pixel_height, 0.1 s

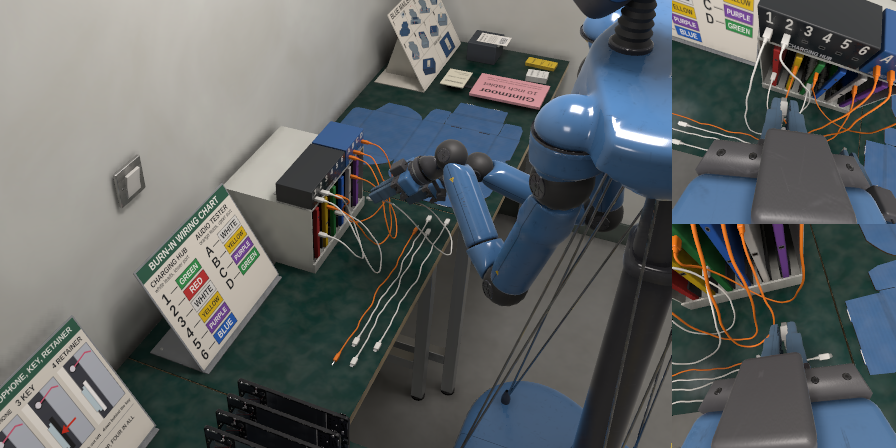R 196 1279 1747, -68 65 33, 44 1 90, 11. L 93 1160 1593, -74 64 21, 28 1 96, 12. Base. Camera 1395, 0 62 79, 100 1 0

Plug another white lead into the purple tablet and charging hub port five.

R398191117501496501489 L378180245501511499489 B500500500
